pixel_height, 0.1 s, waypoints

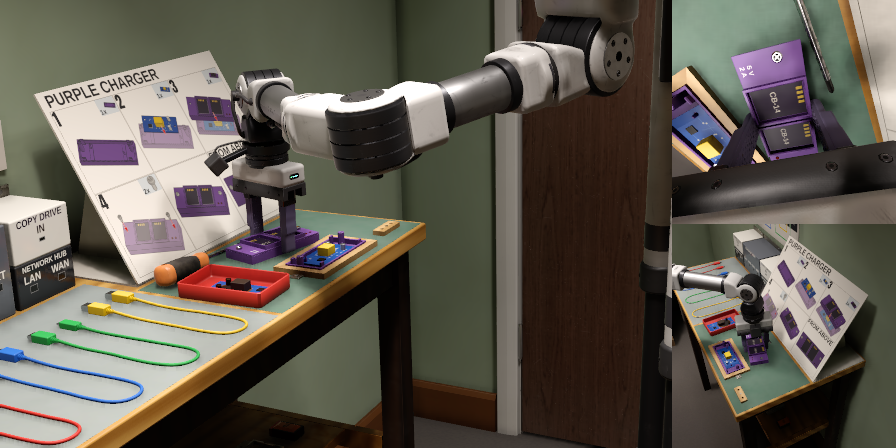R -119 501 1606, 0 100 0, -72 0 69, 58. Camera 518, -1 29 96, 100 5 0

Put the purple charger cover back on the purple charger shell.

R296218055500485500493
